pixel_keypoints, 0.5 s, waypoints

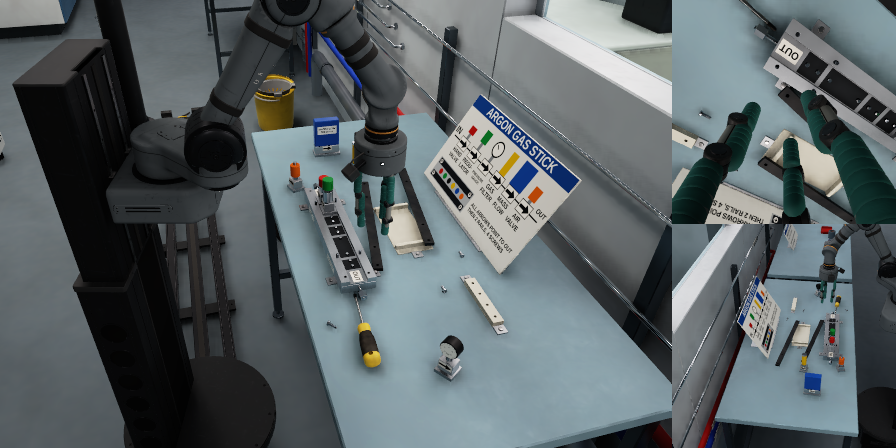R 85 -8 1180, 0 80 60, -100 1 -1, 48. Base. Camera 846, 0 -81 -59

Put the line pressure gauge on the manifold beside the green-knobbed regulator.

R591508384602579395568587386 B500500500
